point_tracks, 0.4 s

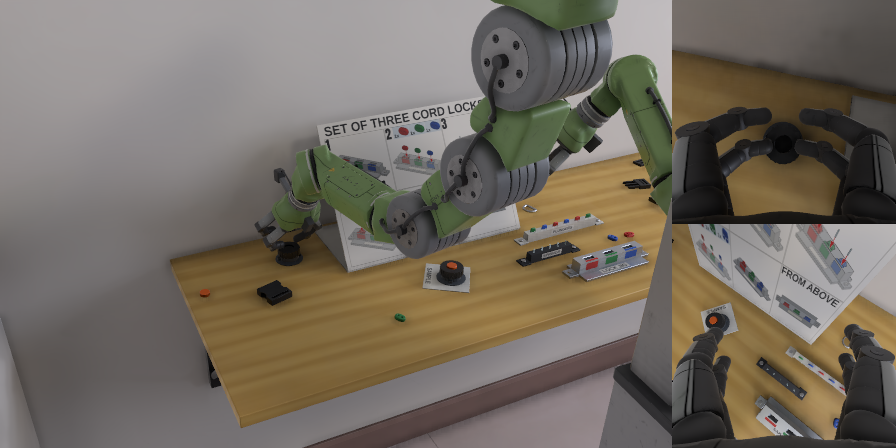R 396 -115 1428, -50 57 65, 48 -44 76, 126, tips 18 -74 147, 18 74 147, -18 74 147, -18 -74 147. L -110 27 1487, -30 50 81, 82 -29 49, 25, tips 18 21 130, 18 -20 129, -18 -19 129, -18 20 129. Base. Camera 801, -1 -87 -50
0: (575.5, 126.4, 1.351)
1: (522.2, 180.2, 1.373)
2: (541.7, 152.7, 1.484)
3: (0.018, -0.074, 0.147)
4: (0.018, 0.074, 0.147)
5: (-0.018, 0.074, 0.147)
6: (-0.018, -0.074, 0.147)
10: (297.2, 206.3, 1.389)
11: (291.5, 232.7, 1.498)
12: (272.9, 239.2, 1.476)
13: (0.018, 0.021, 0.130)
14: (0.018, -0.020, 0.129)
15: (-0.018, -0.019, 0.129)
16: (-0.018, 0.020, 0.129)
base: (0.000, 0.000, 0.000)

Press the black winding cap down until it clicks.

0: (575.5, 126.4, 1.351)
1: (522.1, 180.2, 1.373)
2: (541.6, 152.7, 1.484)
10: (297.4, 210.4, 1.394)
11: (291.9, 236.3, 1.503)
12: (273.0, 243.0, 1.481)
13: (0.018, 0.022, 0.130)
14: (0.018, -0.021, 0.131)
15: (-0.018, -0.021, 0.131)
16: (-0.018, 0.021, 0.131)
